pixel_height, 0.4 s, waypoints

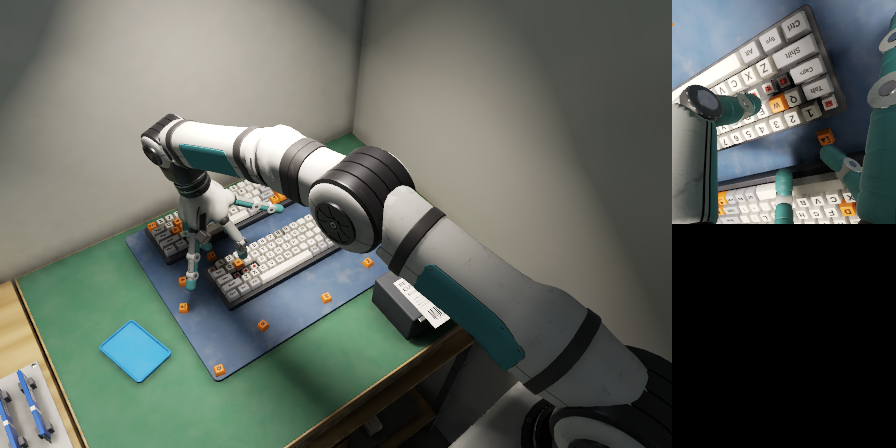R -165 829 659, 29 95 -7, -69 26 68, 74, tips 0 -45 146, 111 -36 131, 26 36 147, -26 36 146, -113 -37 129. Base. Camera 895, 4 75 65, 100 -5 0

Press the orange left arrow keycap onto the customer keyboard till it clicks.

R227247050500500500501t500500500i503499497m500500500r500500500l500501500 B500500500
